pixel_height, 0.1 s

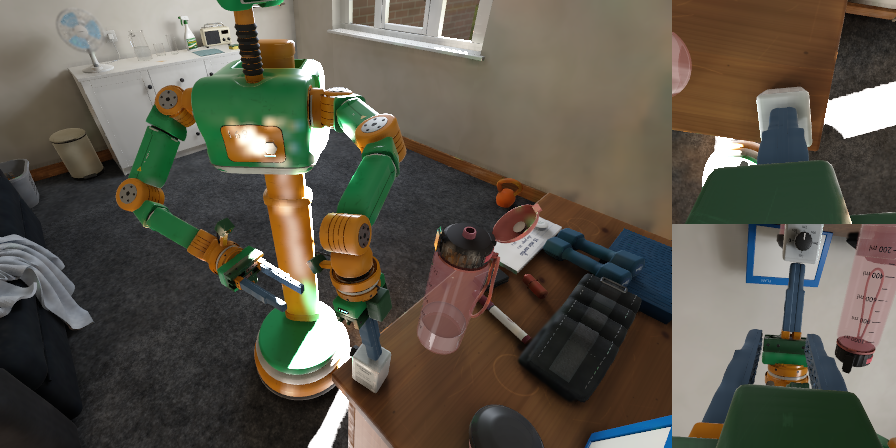R -92 457 372, 82 1 -57, 57 1 82, 36. L 52 497 291, 20 97 -15, -59 0 -81, 0. Camera 585, -1 63 78, 100 2 0

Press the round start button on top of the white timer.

L373350084500500500500
